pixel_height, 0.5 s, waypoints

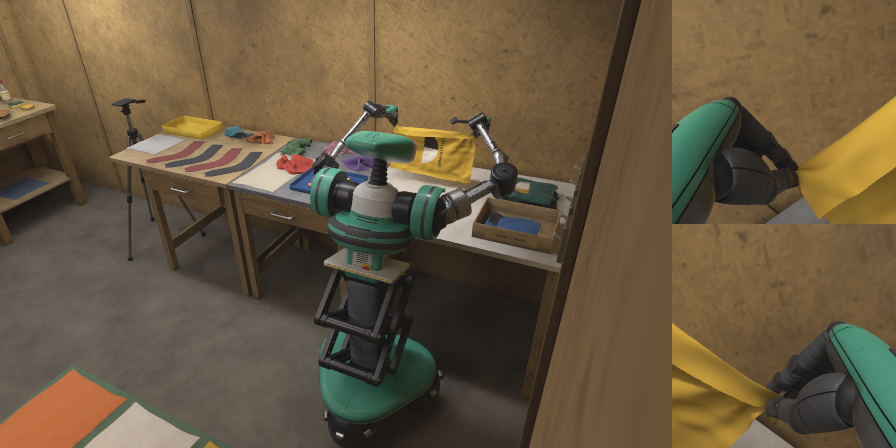R 586 867 2105, 15 89 44, 30 -46 83, 0, tips 14 36 126, 22 50 126, 1 52 127, -13 47 122, -27 49 109. L 240 868 2285, 26 89 38, -52 46 -72, 0, tips 13 -42 125, 17 -51 125, 6 -45 63, -10 -43 56, -22 -42 51. Base. Camera 1164, -3 53 85, 100 5 0

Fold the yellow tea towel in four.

R473141267495500502500t505537483i496480491m504487493r500500500l500500500 L392130266496500503500t506467483i506531483m500500500r500500500l500500500 B500500500
